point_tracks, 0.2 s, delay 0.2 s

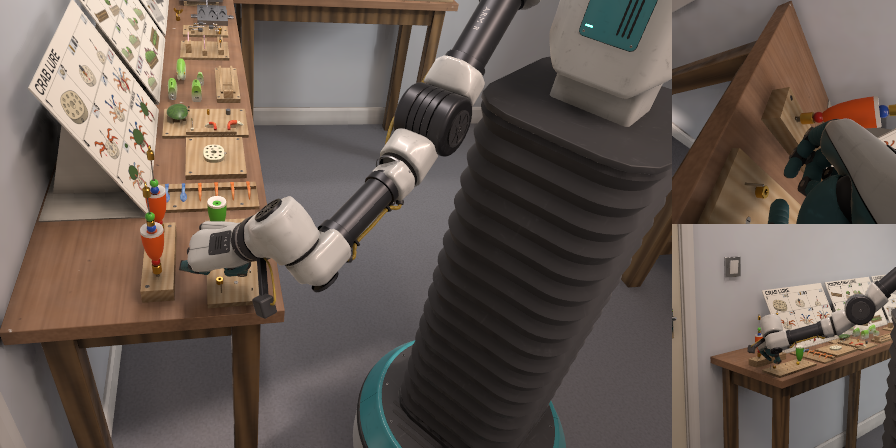R -193 78 925, -10 33 94, -99 -6 -8, 11, tips 18 29 107, 18 66 107, 6 43 74, -10 40 66, -21 39 60. Base. Camera 691, 10 -78 -62
0: (209.3, 250.0, 0.812)
1: (226.9, 271.1, 0.926)
2: (208.1, 270.0, 0.924)
3: (0.018, 0.029, 0.107)
4: (0.018, 0.066, 0.107)
5: (0.006, 0.043, 0.074)
6: (-0.010, 0.040, 0.066)
7: (-0.021, 0.039, 0.060)
base: (0.000, 0.000, 0.000)

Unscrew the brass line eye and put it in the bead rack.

0: (204.1, 210.9, 0.787)
1: (224.6, 244.3, 0.896)
2: (205.8, 240.5, 0.897)
4: (0.018, 0.065, 0.107)
5: (0.006, 0.044, 0.074)
7: (-0.021, 0.039, 0.059)
